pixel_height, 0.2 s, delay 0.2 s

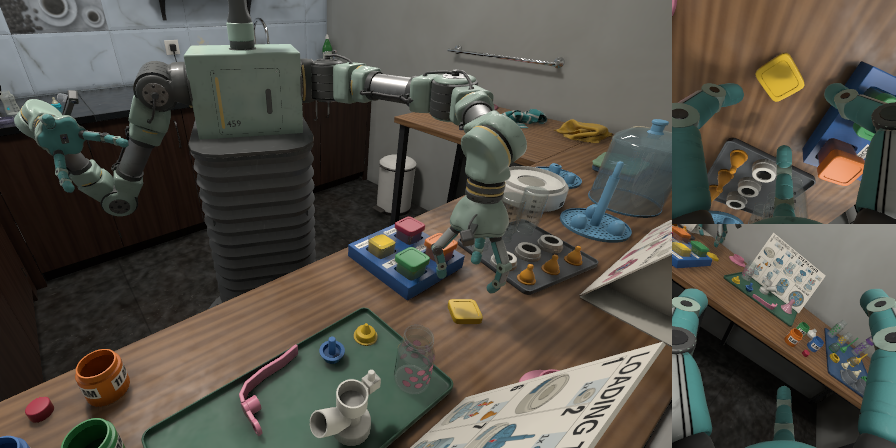R -521 283 741, 76 7 -64, -64 -6 -77, 142, tips 0 -82 147, 71 41 147, -71 41 147. L 252 437 549, 3 100 -7, -100 3 1, 84, tips 0 50 147, 43 -25 147, -43 -25 147. Base. Camera 528, 0 52 85, 100 -1 0

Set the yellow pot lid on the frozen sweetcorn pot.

R080150245500500500500 L469296044507497503501t500500500i500500500m500500500 B500500500
